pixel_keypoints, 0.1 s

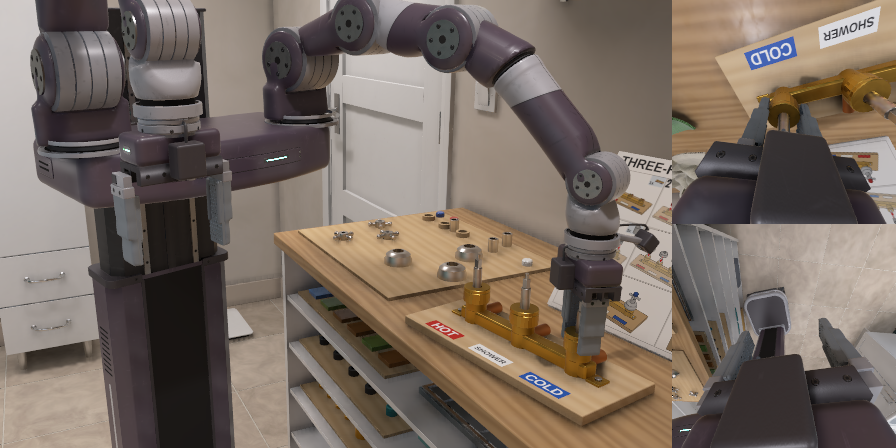R -173 19 744, 1 96 29, -77 19 -61, 94. L 337 156 934, 1 96 29, -9 -29 95, 41. Base. Camera 491, -1 -96 -29

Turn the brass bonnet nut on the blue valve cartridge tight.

R334363500 L750545499730651505754686493 B500500500
